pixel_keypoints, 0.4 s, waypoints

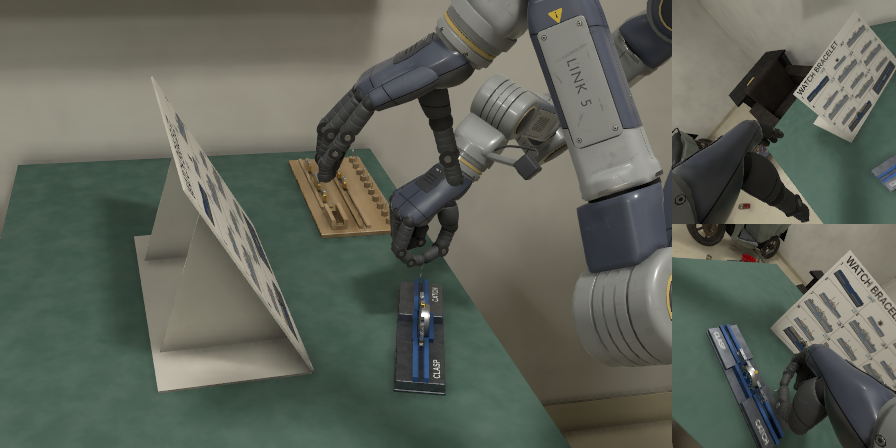R 112 55 1235, -5 88 47, -90 16 -40, 0, tips 18 39 106, 20 51 108, 6 44 68, -10 41 61, -21 40 55. L 54 -53 876, -4 90 44, 99 10 -13, 96, tips 15 12 123, 21 -106 124, 4 -106 125, -13 -107 122, -28 -104 102. Base. Camera 676, 3 -90 -44

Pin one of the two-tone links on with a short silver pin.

R592458506t500503498i500497498m500500501r500500500l500500500 L563231500 B500500500
